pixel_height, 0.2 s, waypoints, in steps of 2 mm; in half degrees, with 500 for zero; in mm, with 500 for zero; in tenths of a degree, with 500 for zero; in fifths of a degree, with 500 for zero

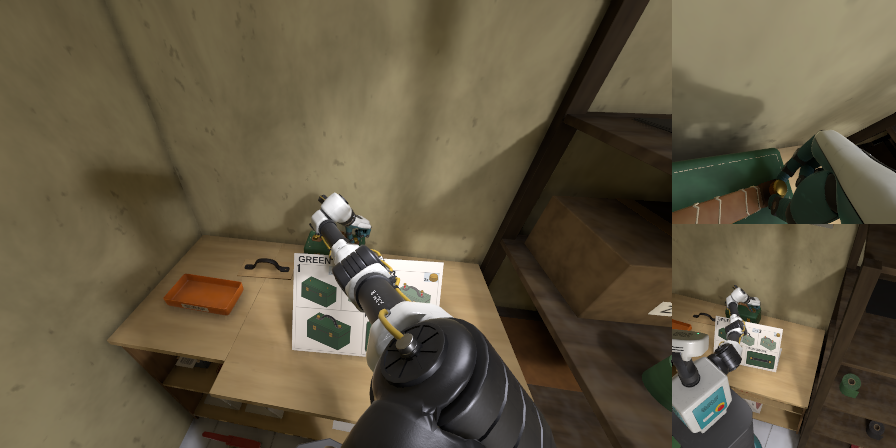R 74 623 731, 0 100 -1, 80 0 60, 5, tips 15 32 125, 15 61 126, 6 44 72, -10 40 63, -21 39 57. Base. Head -54 37. Camera 1568, 0 60 80, 100 0 0

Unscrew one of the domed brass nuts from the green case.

R355238473501474501495t501508498i501492498m500500497r500500498l500501498 B500500500
